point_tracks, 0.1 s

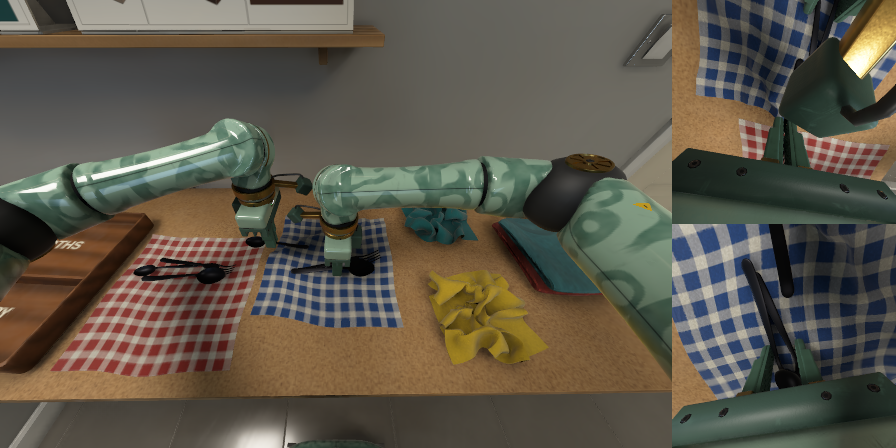R 3 90 506, -1 70 72, 3 -72 70, 29. L -140 34 484, 0 70 72, -4 72 -70, 5. Base. Head 0 46. Camera 1264, 0 -70 -72
0: (337.6, 226.6, 0.420)
1: (336.1, 272.4, 0.489)
2: (336.7, 254.1, 0.523)
10: (256.6, 195.3, 0.398)
11: (268.9, 243.4, 0.475)
12: (271.7, 234.7, 0.493)
base: (0.000, 0.000, 0.000)
head: (0.001, 0.799)

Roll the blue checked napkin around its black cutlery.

0: (337.5, 227.0, 0.419)
1: (336.1, 272.9, 0.488)
2: (336.7, 255.1, 0.521)
10: (256.6, 195.2, 0.398)
11: (268.9, 243.4, 0.475)
12: (271.7, 234.6, 0.493)
